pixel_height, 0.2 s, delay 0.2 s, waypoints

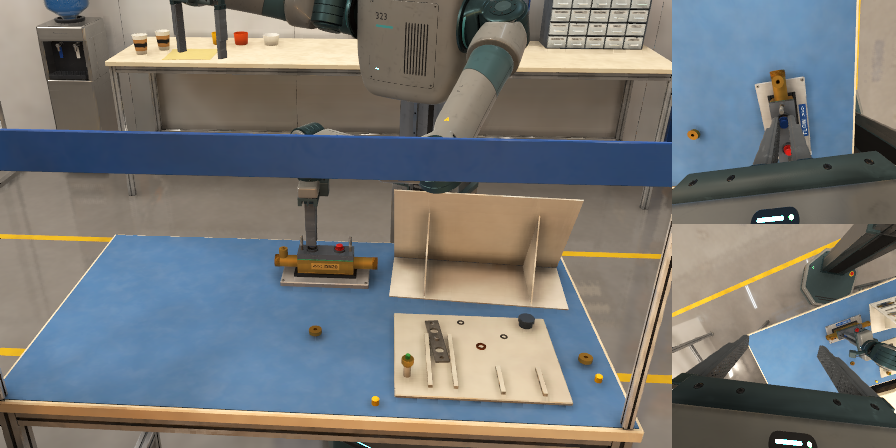R -340 371 1705, 0 100 0, 83 0 -55, 128. L -63 784 1470, 1 100 0, 7 0 100, 16. Base. Camera 889, 0 45 89, 100 0 0

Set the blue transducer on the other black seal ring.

R201049519500500500500 L311242092499501501497 B500501499
